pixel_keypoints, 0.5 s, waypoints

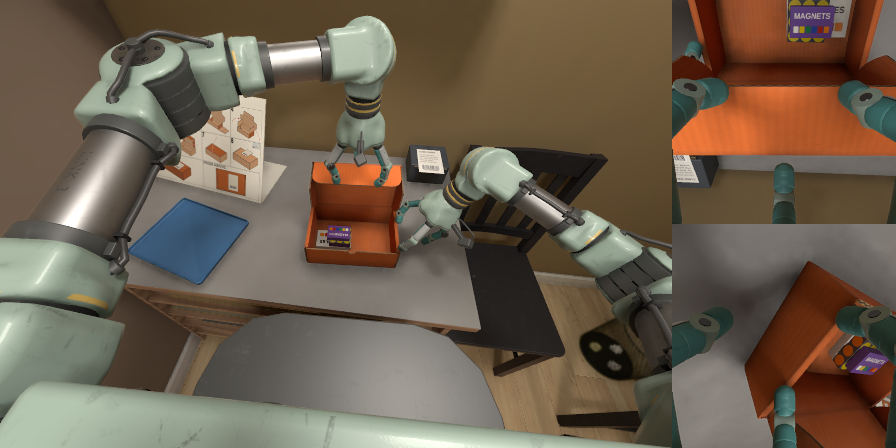R 187 28 659, -40 54 74, -91 -30 -28, 80, tips 0 -48 146, 42 25 147, -41 24 147. L 48 -117 578, 1 55 84, -90 37 -23, 85, tips 0 50 147, 45 -25 147, -43 -25 147. Base. Head 5 52. Camera 614, 0 -61 -79

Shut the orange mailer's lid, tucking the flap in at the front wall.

R603478514587526510556512517t500500500i498493500m497496501 L523392534499466521538445522t500500500i497498500m500500500 B500500500 E501500
